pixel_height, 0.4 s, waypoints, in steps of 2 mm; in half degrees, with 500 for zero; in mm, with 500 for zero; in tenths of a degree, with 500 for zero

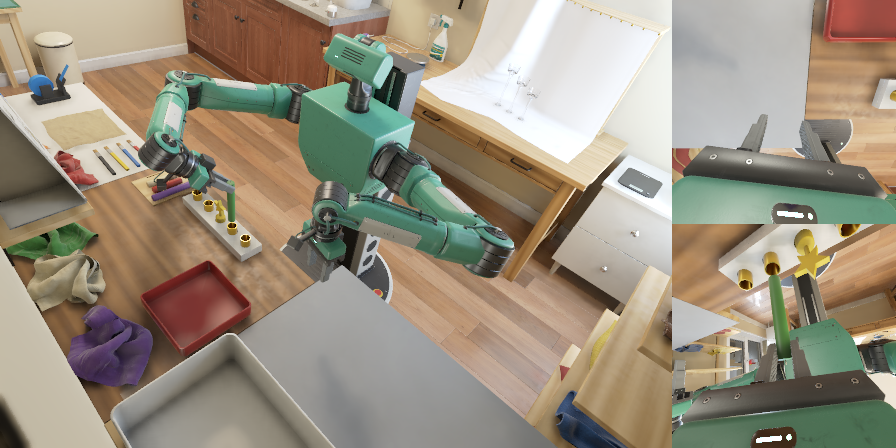R -194 723 900, 69 64 33, -43 -1 90, 20. L 65 755 661, -1 100 0, -57 0 82, 48. Base. Camera 1727, 10 67 74, 99 -14 0

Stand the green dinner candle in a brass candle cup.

R228186500500500500493 L317268486 B500500500
